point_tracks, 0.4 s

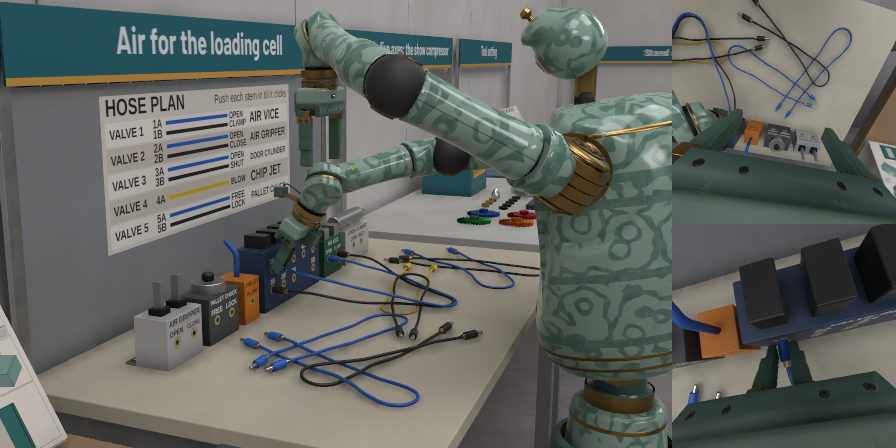R -120 88 1746, -46 81 37, 40 -18 90, 17. L -27 -122 1465, 0 98 20, -40 18 -90, 110. Base. Camera 532, 0 -98 -20
0: (303.6, 218.4, 1.702)
1: (274.6, 266.2, 1.729)
2: (282.7, 262.3, 1.762)
10: (319.6, 87.0, 1.441)
11: (304.5, 159.1, 1.406)
12: (334.5, 151.2, 1.523)
base: (0.000, 0.000, 0.000)

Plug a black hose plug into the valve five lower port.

0: (303.5, 218.8, 1.702)
1: (272.3, 266.5, 1.725)
2: (282.9, 261.5, 1.768)
10: (318.7, 87.5, 1.442)
11: (303.6, 159.5, 1.407)
12: (333.7, 151.6, 1.524)
